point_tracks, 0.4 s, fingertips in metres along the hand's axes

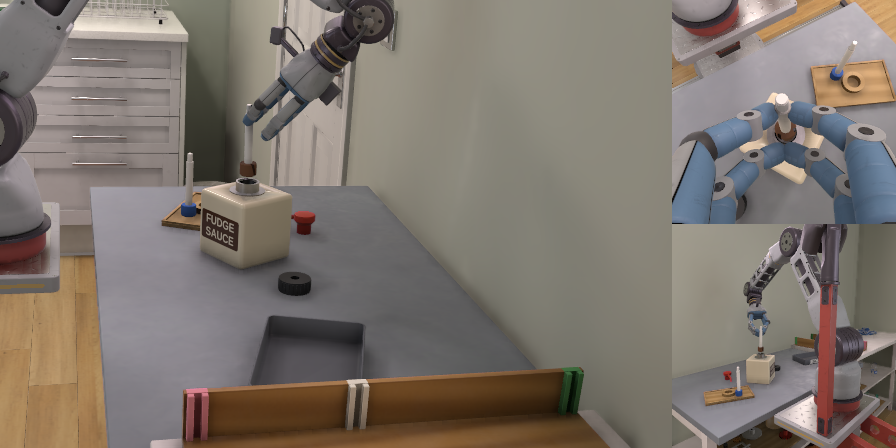R -119 -157 1571, -67 63 40, 26 -30 92, 6, tips 18 -11 146, 18 11 145, -18 5 143, -18 -5 143. Camera 600, 7 -94 -33
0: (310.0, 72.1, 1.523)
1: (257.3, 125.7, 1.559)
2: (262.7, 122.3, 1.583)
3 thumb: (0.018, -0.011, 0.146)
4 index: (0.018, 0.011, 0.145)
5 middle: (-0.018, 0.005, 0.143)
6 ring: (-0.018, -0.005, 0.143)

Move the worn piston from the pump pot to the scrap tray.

0: (307.7, 68.8, 1.489)
1: (260.9, 127.4, 1.535)
2: (266.4, 124.9, 1.552)
3 thumb: (0.018, -0.001, 0.141)
4 index: (0.018, -0.005, 0.138)
5 middle: (-0.018, -0.006, 0.138)
6 ring: (-0.018, 0.005, 0.138)
